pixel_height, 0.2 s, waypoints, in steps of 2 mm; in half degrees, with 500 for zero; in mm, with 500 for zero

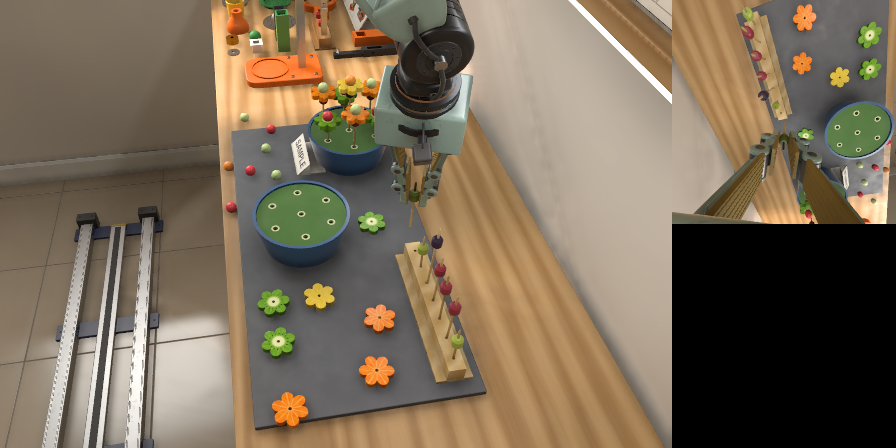R 134 655 727, 7 96 27, -97 1 23, 17. Camera 1648, 1 71 70, 100 -1 0

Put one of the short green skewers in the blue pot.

R387179501500485501496
